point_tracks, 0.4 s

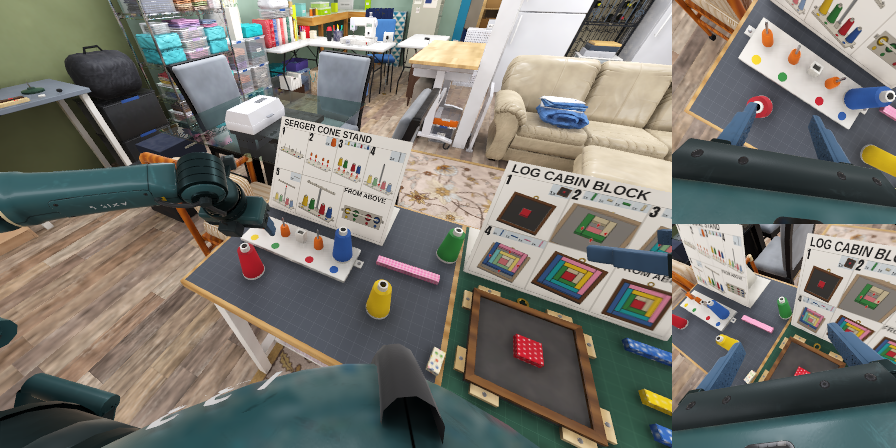R 389 28 320, -18 -5 98, 97 -16 16, 110. L -182 11 553, 5 36 93, 99 7 -8, 70. Base. Head 12 44. Camera 568, 0 -72 -70
0: (839.1, 264.6, 0.202)
1: (596.6, 254.0, 0.309)
2: (674.6, 236.0, 0.331)
10: (229.1, 204.8, 0.441)
11: (272.8, 229.3, 0.549)
12: (233.7, 226.3, 0.556)
base: (0.000, 0.000, 0.000)
head: (0.209, 0.769)

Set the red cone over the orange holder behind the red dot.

0: (838.5, 264.5, 0.202)
1: (596.5, 254.0, 0.310)
2: (674.5, 236.0, 0.331)
10: (211.4, 225.1, 0.462)
11: (256.2, 244.7, 0.571)
12: (218.4, 241.9, 0.577)
